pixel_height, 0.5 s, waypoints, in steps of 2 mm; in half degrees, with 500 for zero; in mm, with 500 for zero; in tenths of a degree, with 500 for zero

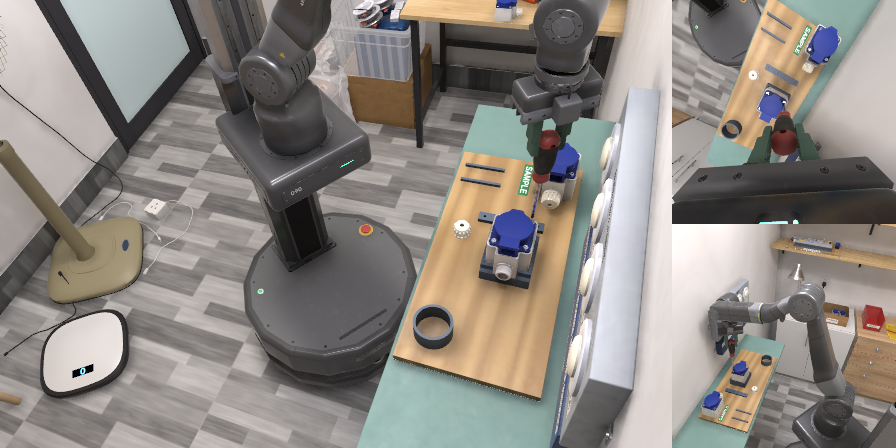R 230 647 653, 0 100 1, 98 0 20, 31. Base. Camera 1750, -11 77 63, 99 15 0

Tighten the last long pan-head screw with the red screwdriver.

R544146548500499500469 B500500500
